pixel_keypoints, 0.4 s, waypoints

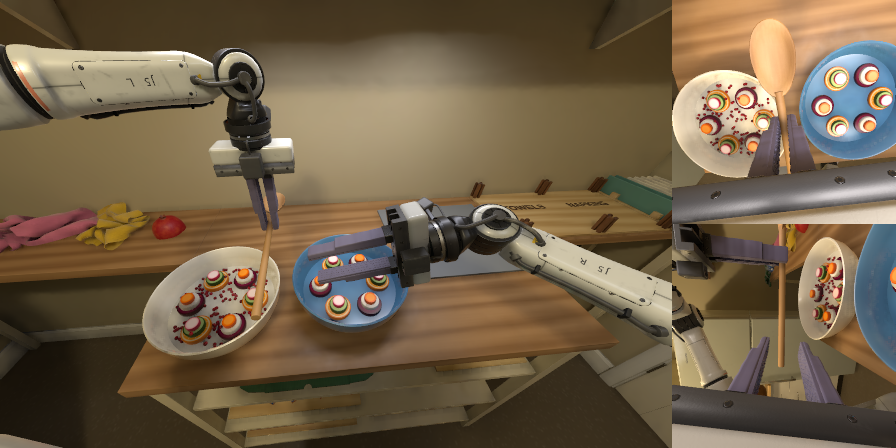R -24 66 362, -97 22 11, 25 82 52, 42. L -139 -3 472, 0 79 61, 99 -8 11, 11. Base. Head 15 38. Camera 1337, 0 -79 -61

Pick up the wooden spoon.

R517566584443559503449595518 L422416500438495498429497501 B500500500 E499500
